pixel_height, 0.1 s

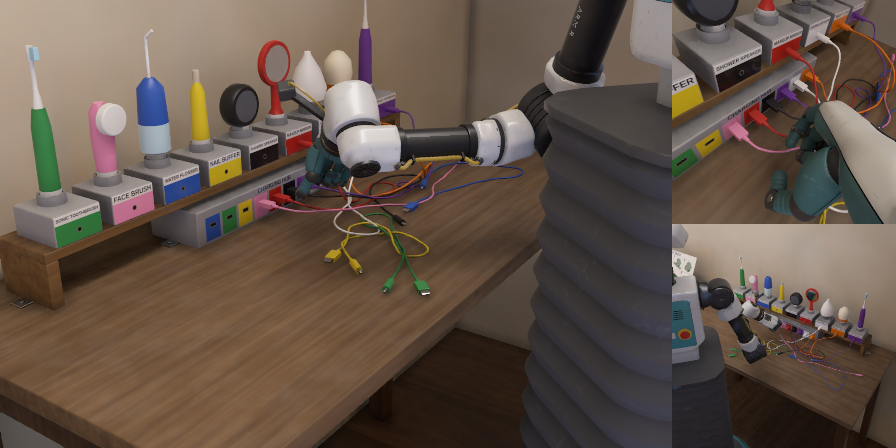R -58 460 1275, -44 89 9, 21 1 98, 16, tips 17 25 107, 17 69 108, 6 44 74, -10 41 65, -21 39 59. Base. Camera 533, 0 38 93, 100 1 0

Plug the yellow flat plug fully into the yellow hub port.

R309196070500470500501t500499500i500500500m500500499r500500500l501500500
